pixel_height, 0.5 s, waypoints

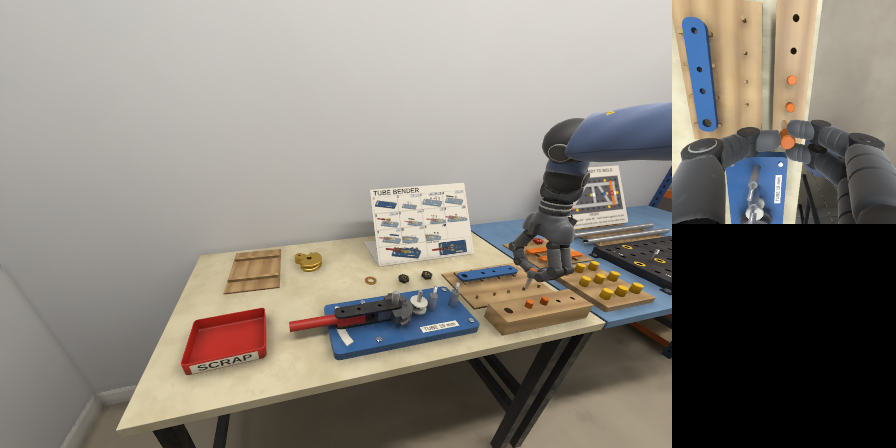R 527 426 551, 0 100 -6, 21 -6 -98, 5, tips 0 -15 158, 15 12 160, -15 13 160. Base. Camera 585, 0 44 90, 100 1 0

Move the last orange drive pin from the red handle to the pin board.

R564282116500500499495t500503499i500498499m500496498 B500500500
